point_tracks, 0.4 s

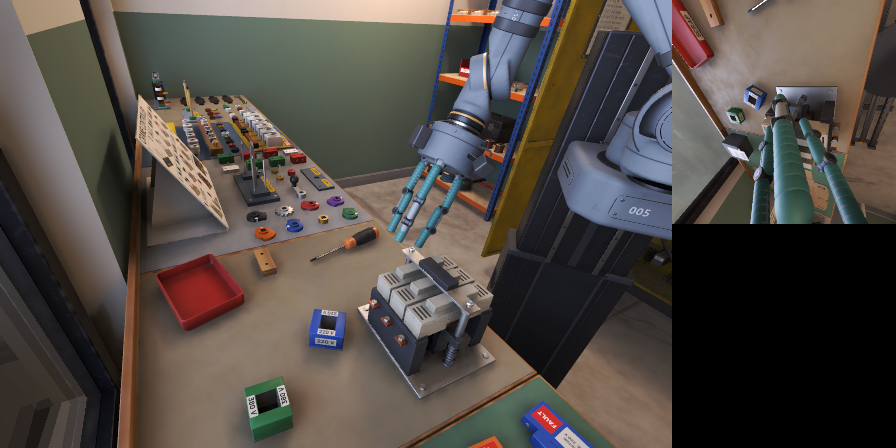R 129 17 612, -43 87 22, 40 -4 92, 52. Base. Camera 1345, 4 -84 -54
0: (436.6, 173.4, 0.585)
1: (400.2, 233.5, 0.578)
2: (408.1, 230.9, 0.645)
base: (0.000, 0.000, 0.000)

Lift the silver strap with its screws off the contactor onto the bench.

0: (447.3, 170.9, 0.508)
1: (430.8, 249.2, 0.526)
2: (413.5, 228.7, 0.588)
